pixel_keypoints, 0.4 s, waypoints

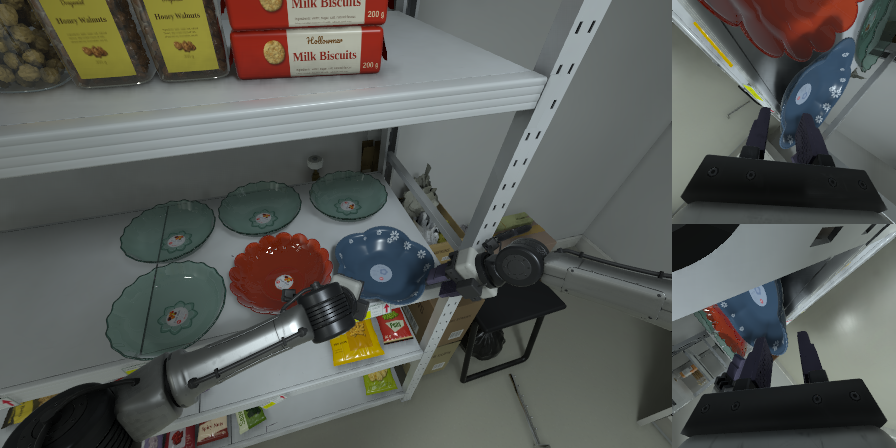R 225 127 666, -60 35 72, 68 70 23, 33. L 30 153 639, 26 10 96, 29 -96 2, 33. Base. Camera 635, 0 -72 -69

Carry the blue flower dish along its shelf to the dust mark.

R630577562576583555589606554 L508615593524587576518621577 B500500500
